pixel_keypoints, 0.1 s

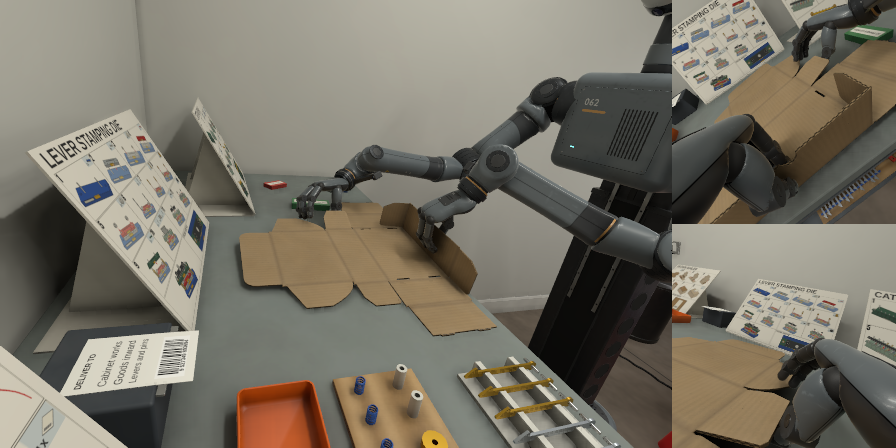R -43 -17 901, -23 94 -24, -76 -33 -56, 52, tips 16 13 124, 27 81 125, 6 81 125, -16 82 121. L 216 40 802, -6 86 51, 98 -4 19, 0, tips 17 -32 122, 23 -47 124, 6 -46 123, -13 -47 121. Base. Camera 369, 11 -92 -38

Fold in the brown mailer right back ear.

R496420470496493482471478475t501500500i500500500m500500500r500500500 L603467517595536510587536510t503474489i499517491m500505497r500500499 B500500500
